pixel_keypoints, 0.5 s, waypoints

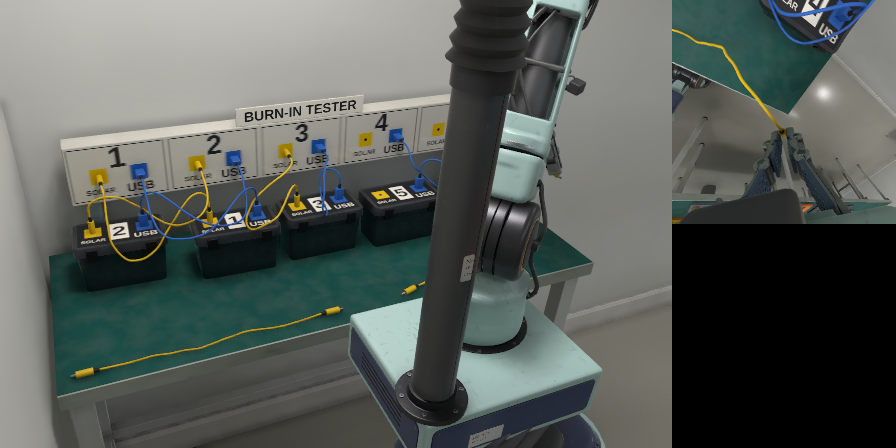R 456 -127 1309, 37 81 46, 33 -57 75, 10. Camera 795, 4 -85 -52

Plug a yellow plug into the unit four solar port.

R696361516679431541684427531
